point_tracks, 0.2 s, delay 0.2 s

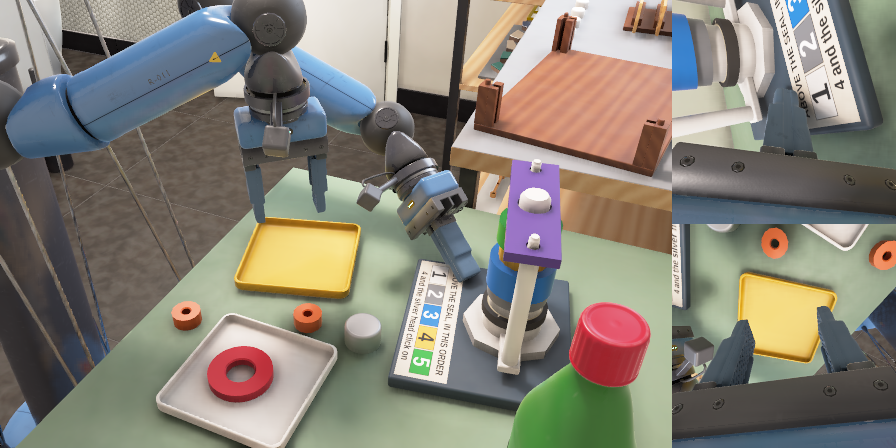R -56 -25 782, 5 81 59, -97 18 -17, 62. L 168 59 849, 43 86 -28, -27 42 87, 0. Base. Camera 1418, -1 -81 -58
0: (278.1, 110.9, 0.712)
1: (321.2, 196.6, 0.789)
2: (254.0, 208.3, 0.775)
10: (421.1, 190.4, 0.883)
11: (461.4, 271.2, 0.858)
12: (468.2, 265.7, 0.841)
base: (0.000, 0.000, 0.000)

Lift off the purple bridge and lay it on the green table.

0: (350.4, 72.2, 0.680)
1: (399.4, 164.1, 0.749)
2: (329.0, 176.3, 0.750)
10: (420.8, 196.8, 0.887)
11: (459.7, 278.1, 0.865)
12: (466.6, 273.1, 0.848)
